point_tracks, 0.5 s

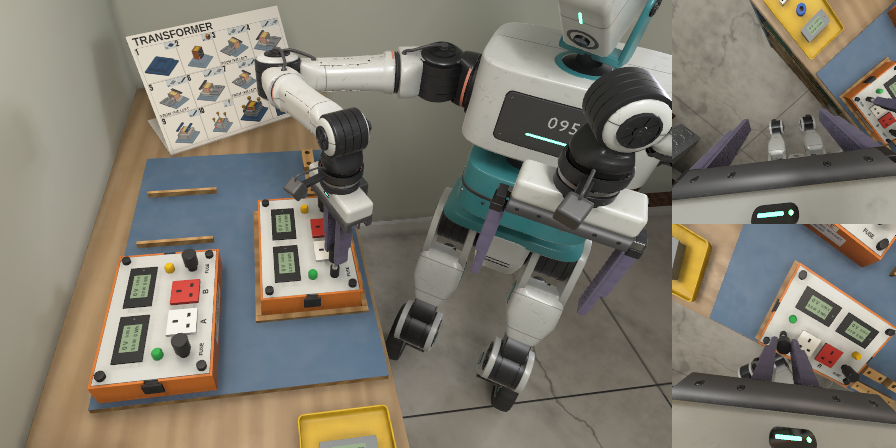R 0 49 837, -4 69 72, -48 -64 59, 25. L 256 76 605, -4 70 72, -89 -35 29, 128. Base. Camera 771, 4 -70 -72
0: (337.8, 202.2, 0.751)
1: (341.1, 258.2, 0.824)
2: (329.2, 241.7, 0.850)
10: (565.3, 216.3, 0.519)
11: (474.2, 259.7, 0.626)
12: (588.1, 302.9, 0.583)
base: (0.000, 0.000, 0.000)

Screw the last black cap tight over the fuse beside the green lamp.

0: (337.1, 207.7, 0.757)
1: (338.9, 260.6, 0.834)
2: (330.2, 248.4, 0.854)
10: (565.5, 216.2, 0.519)
11: (474.3, 259.7, 0.626)
12: (588.3, 302.9, 0.583)
